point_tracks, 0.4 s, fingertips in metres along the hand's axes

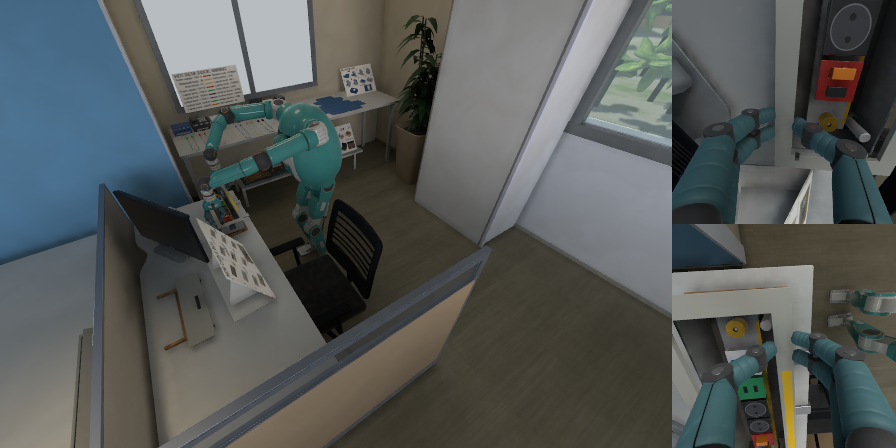R -704 -227 1763, 7 73 68, 85 -41 34, 14, tips 0 -16 145, 12 15 146, -12 16 146. L -647 -16 1523, -2 78 62, 85 -31 42, 14, tips 0 16 145, 12 -15 146, -12 -15 147. Base. Camera 1815, -3 -75 -66
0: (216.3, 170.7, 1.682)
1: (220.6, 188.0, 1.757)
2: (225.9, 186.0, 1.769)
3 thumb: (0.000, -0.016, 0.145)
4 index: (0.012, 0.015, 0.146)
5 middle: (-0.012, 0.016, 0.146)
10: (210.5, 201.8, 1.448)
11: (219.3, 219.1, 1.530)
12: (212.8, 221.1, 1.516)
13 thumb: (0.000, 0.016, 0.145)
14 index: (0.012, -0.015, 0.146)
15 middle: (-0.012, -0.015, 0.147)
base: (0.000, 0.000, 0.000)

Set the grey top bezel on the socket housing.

0: (216.6, 170.9, 1.682)
1: (221.9, 187.7, 1.761)
2: (225.0, 186.6, 1.768)
3 thumb: (0.000, 0.002, 0.137)
4 index: (0.012, 0.000, 0.139)
5 middle: (-0.012, -0.001, 0.139)
10: (210.5, 202.1, 1.449)
11: (217.9, 219.8, 1.528)
12: (214.1, 220.9, 1.519)
13 thumb: (0.000, -0.003, 0.136)
14 index: (0.012, 0.002, 0.139)
15 middle: (-0.012, 0.000, 0.141)
